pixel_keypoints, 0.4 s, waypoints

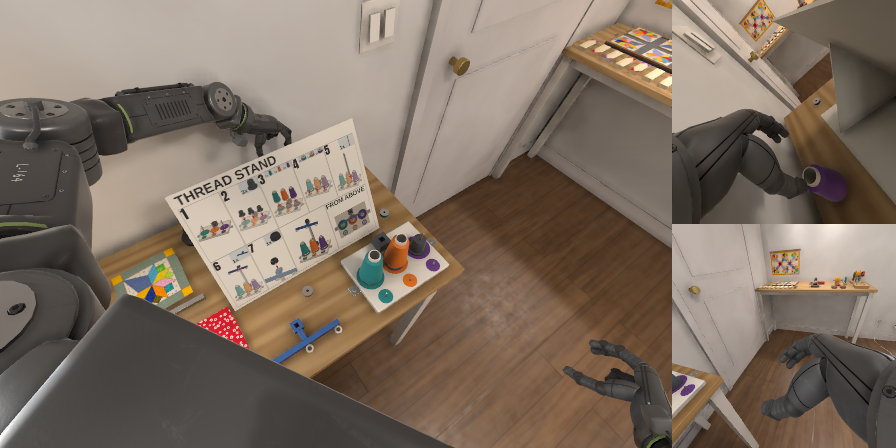R 398 217 492, -36 -8 93, 86 -43 29, 55, tips 13 6 104, 20 73 105, 5 73 105, -9 34 56, -18 33 50. L -154 -185 777, 3 54 84, -80 52 -30, 59, tips 12 -4 104, 20 -75 106, 5 -76 105, -9 -34 55, -18 -32 50. Base. Head 23 56. Camera 708, 0 -56 -83

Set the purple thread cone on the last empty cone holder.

R852773500733720501760683499t500500500i500501500m500500500l500500500 L431366585425430570452408575t500498500i500501500m500501500r500500499l500500499
